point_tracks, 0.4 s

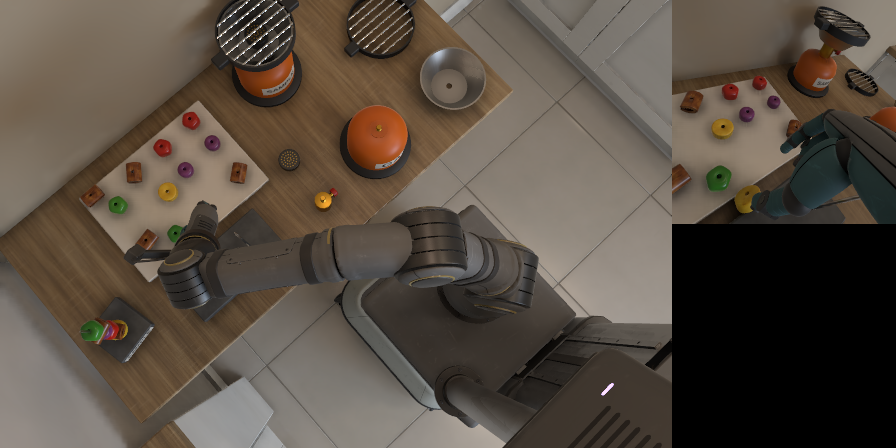R -235 8 973, -36 18 91, 36 -88 32, 33, tips 12 8 105, 12 70 105, 6 37 63. Base. Camera 1084, 0 -16 -99
0: (204.6, 213.6, 0.864)
1: (186.0, 242.1, 0.965)
2: (199.9, 214.1, 0.982)
3: (0.012, 0.008, 0.105)
4: (0.012, 0.070, 0.105)
5: (0.006, 0.037, 0.063)
base: (0.000, 0.000, 0.000)

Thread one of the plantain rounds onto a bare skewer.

0: (189.5, 209.0, 0.903)
1: (186.3, 244.1, 1.006)
2: (205.6, 220.7, 1.024)
